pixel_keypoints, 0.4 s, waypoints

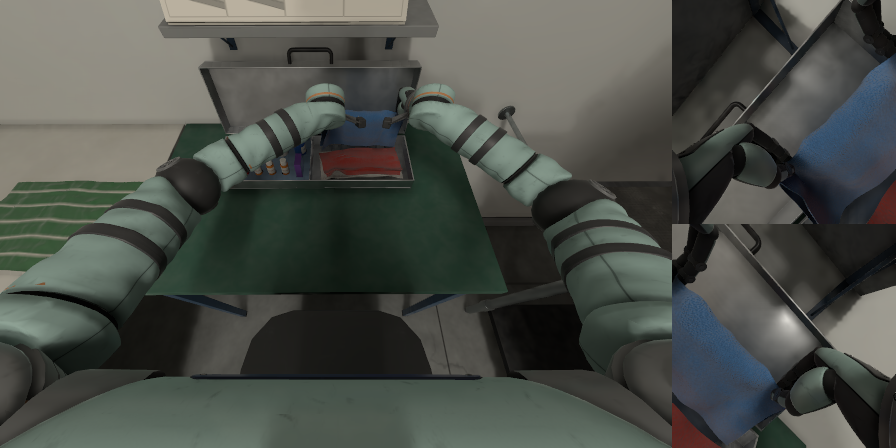R 175 -307 629, -1 10 100, 0 -100 10, 0, tips 14 37 102, 14 49 105, 4 46 104. L -9 -308 629, 0 10 100, 0 100 -10, 0, tips 12 -41 102, 17 -49 106, 3 -46 104. Base. Head 0 54. Camera 546, 0 -47 -88

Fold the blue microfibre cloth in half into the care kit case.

R576306501561357499561348501t502519491i502483493m500495497 L495306503496357500496347502t504482490i500519491m501507497 B500500500
